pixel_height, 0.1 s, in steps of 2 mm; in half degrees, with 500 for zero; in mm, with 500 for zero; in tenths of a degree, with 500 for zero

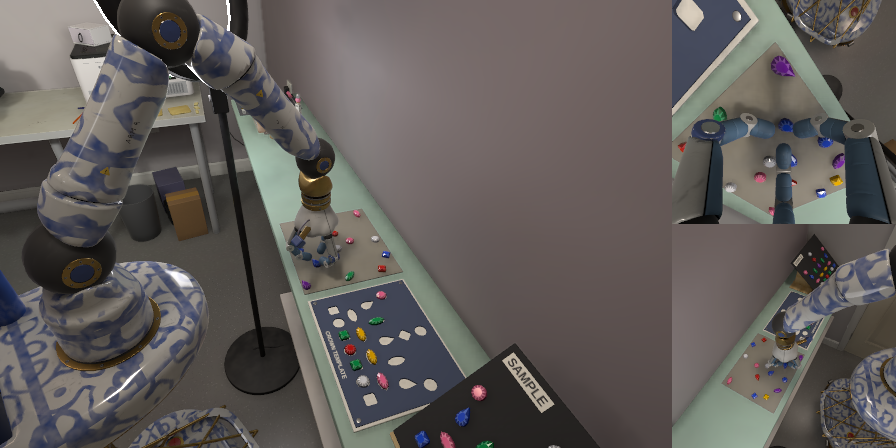R -35 601 663, 0 100 -1, -63 1 77, 23, tips 0 -20 132, 17 10 133, -17 9 132. Base. Camera 1467, 1 60 80, 100 -1 0

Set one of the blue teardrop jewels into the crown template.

R316257432501500500501t500500500i500500500m500500500 B500500500
